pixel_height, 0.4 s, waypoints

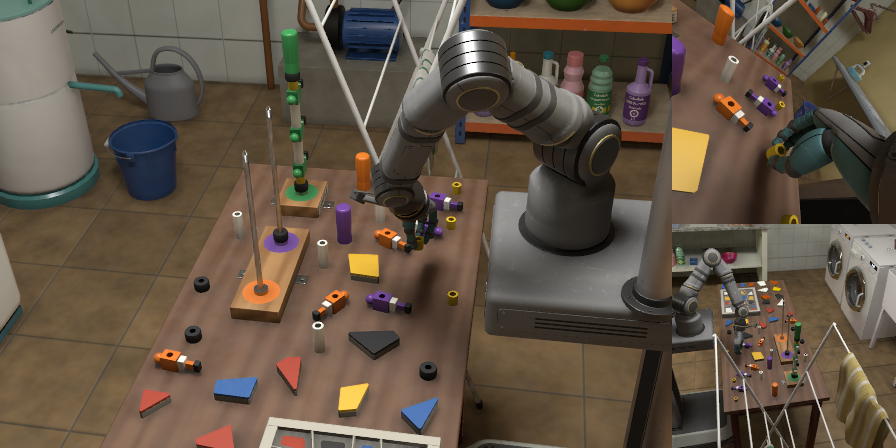R 104 994 1333, -3 100 2, 62 0 79, 12, tips 12 26 104, 20 50 105, 5 51 105. Base. Camera 1069, -3 58 81, 100 4 0

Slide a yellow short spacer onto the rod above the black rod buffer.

R395200119500461499488t502511497i499493498m500496498 B501499500
